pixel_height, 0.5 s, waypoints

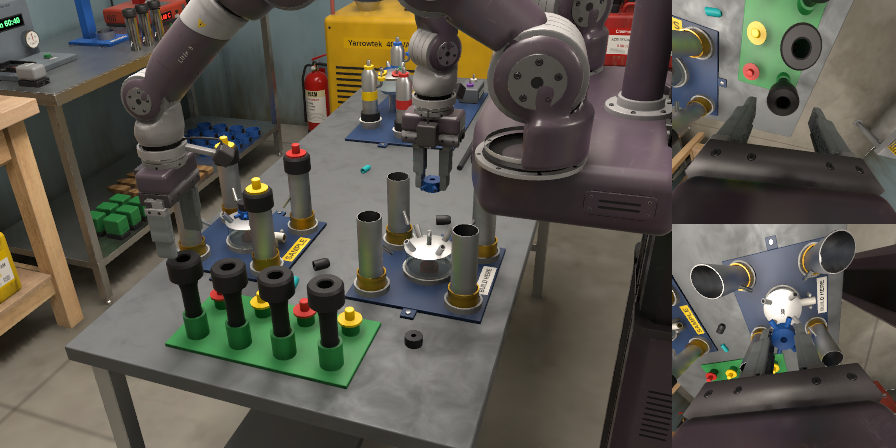R 136 488 1020, -1 100 0, 92 1 -38, 31. L -267 485 866, 0 100 0, -27 0 -96, 74. Base. Camera 681, -3 48 87, 100 6 0

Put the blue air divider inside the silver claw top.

R430203147500500500495 L178235195500500500500
